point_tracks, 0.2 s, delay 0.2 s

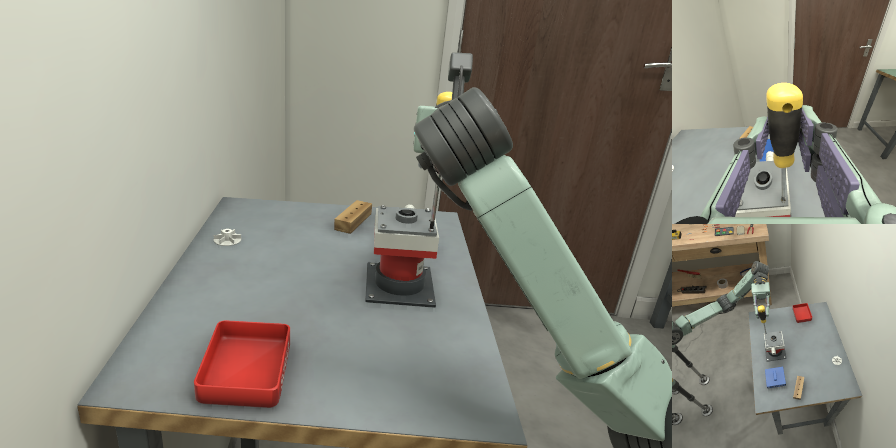R 150 -132 738, 13 -21 97, 99 10 -11, 32. Base. Camera 473, 4 -90 -43
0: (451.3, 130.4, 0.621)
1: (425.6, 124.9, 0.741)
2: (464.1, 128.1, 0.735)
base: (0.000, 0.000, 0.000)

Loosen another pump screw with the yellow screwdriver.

0: (489.3, 134.1, 0.627)
1: (438.7, 129.3, 0.738)
2: (452.3, 129.0, 0.743)
